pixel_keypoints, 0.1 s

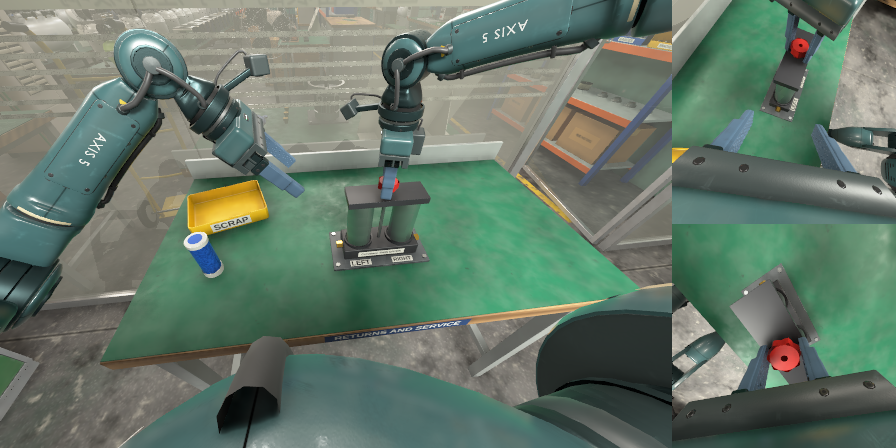R 101 -77 476, 0 71 70, 18 -69 70, 40. L -77 -86 408, 61 43 67, 27 68 -68, 82. Base. Head -14 45. Camera 472, 0 -71 -70

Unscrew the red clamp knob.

R560351498550453507549431490 L390348499 B500500500
